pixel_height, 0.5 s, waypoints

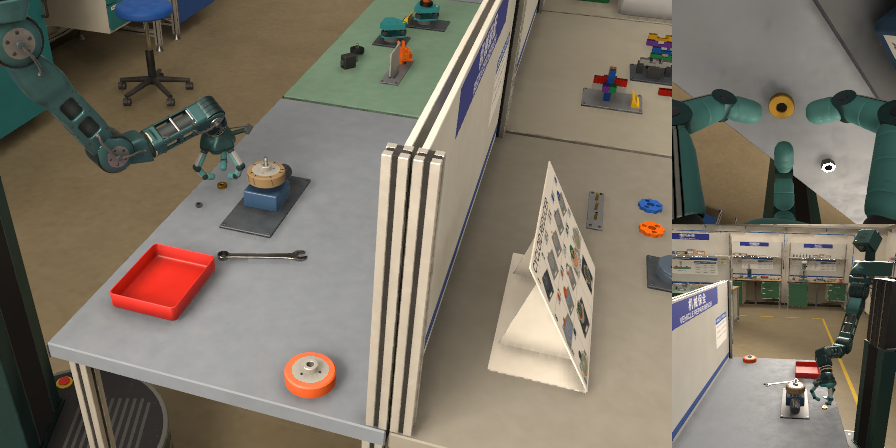R -292 1023 1769, 4 100 4, 0 4 -100, 42, tips 0 -29 137, 25 15 136, -25 14 137. Base. Camera 1059, 1 55 83, 100 -2 0

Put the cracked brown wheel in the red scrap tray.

R230150124543502452501t500500500i500500500m500500500 B500500500
